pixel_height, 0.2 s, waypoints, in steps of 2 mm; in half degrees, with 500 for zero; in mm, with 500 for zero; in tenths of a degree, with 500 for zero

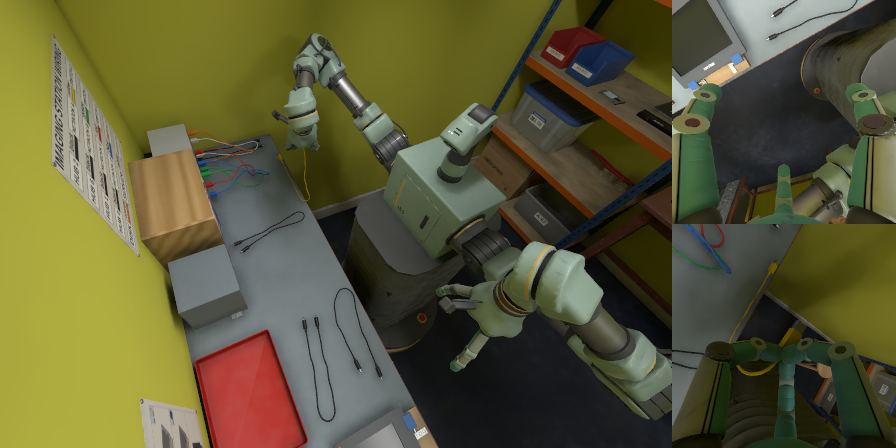R -50 700 797, -2 86 50, 85 -25 46, 1, tips 0 -11 132, 6 1 130, -5 7 133. L 315 588 173, 0 100 0, -50 0 87, 142, tips 0 82 147, 71 -41 147, -71 -41 147. Base. Camera 1714, 7 82 56, 100 -9 0

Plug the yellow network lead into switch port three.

R306145522498464500499t500509494i490497493m511489489 L468326563
